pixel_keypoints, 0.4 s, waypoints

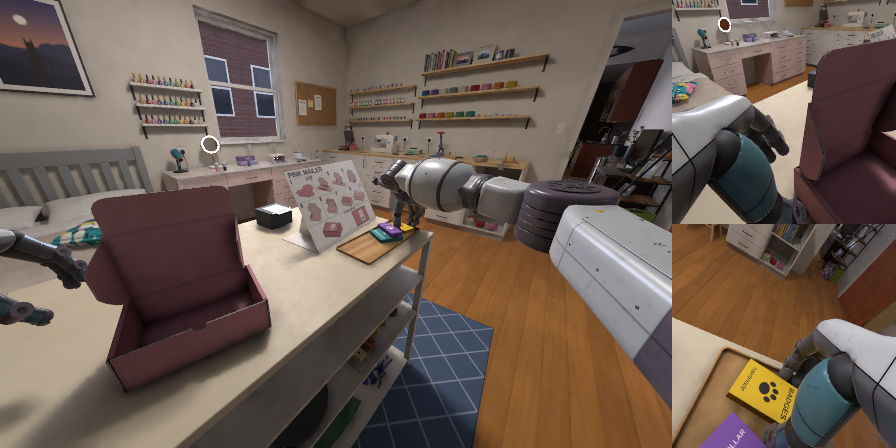R 288 5 936, 0 92 39, 81 -23 55, 61, tips 21 17 153, 30 98 155, 6 99 155. L -444 110 356, 45 70 56, 31 47 -83, 62, tips 22 -16 153, 30 -99 155, 6 -99 154. Base. Head -28 23. Camera 1197, 0 -92 -39

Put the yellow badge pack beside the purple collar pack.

R571460499562504506571499492t500503500i500497500m500491500 L128529499t500500500i500500500m500500500 B500500500 E500500
